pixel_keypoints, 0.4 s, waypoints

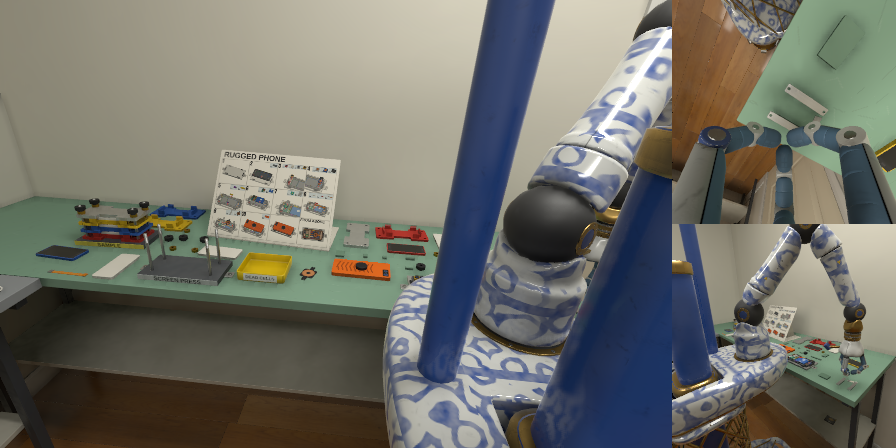R 595 158 804, -5 92 40, 2 -40 92, 8, tips 0 -12 132, 11 6 133, -11 6 132. Base. Camera 504, 5 -92 -40

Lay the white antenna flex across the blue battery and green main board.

R746517544738589530724572554t500488500i510506500m490506500 B500500500
